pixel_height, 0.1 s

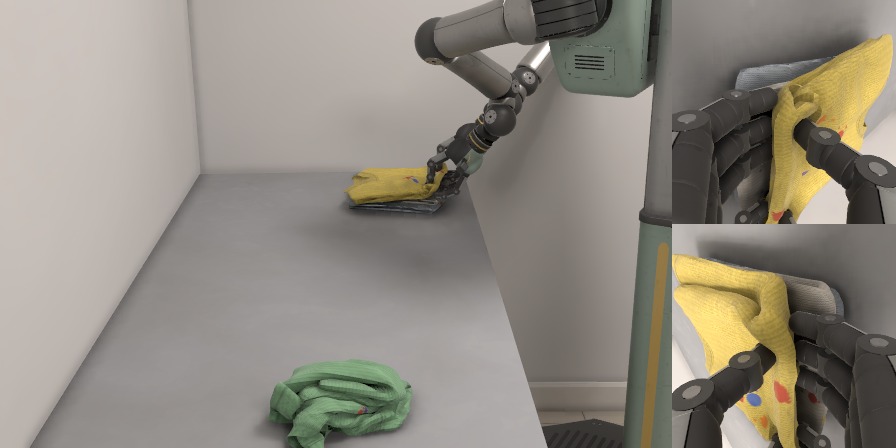R 259 692 2346, -66 75 10, 73 66 -18, 10, tips 0 -14 145, 23 13 146, 0 14 147, -23 13 146. L 225 693 2221, -62 75 26, -73 -66 18, 12, tips 0 15 145, 23 -14 146, 0 -15 147, -23 -14 146. Base. Camera 763, -1 33 94, 100 3 0

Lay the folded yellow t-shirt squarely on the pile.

R443169072500500500507t500494501i500503501m500503500r500504501 L435184072500500500508t500505501i500497500m500498499r500498500 B500500500
